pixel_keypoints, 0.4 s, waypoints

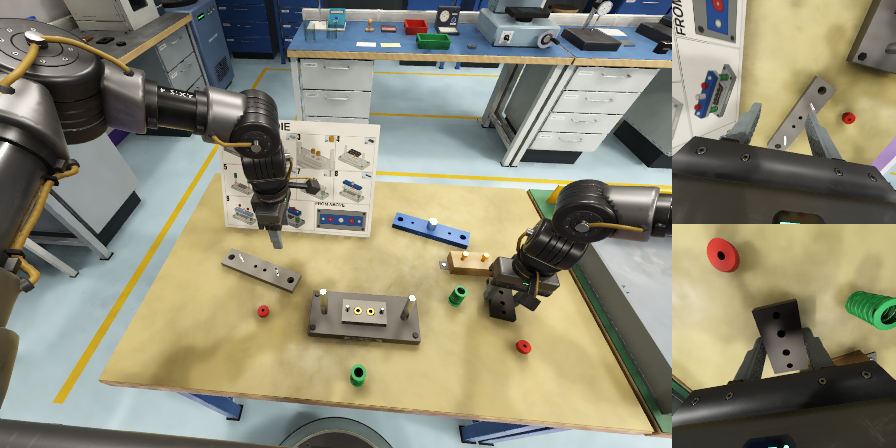R 385 172 656, -1 66 75, -97 -19 16, 50. L -131 19 671, 0 66 75, -8 75 -65, 62. Base. Camera 630, 0 -66 -75

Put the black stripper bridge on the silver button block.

R701550440685601449657591448 L435456499 B500500500
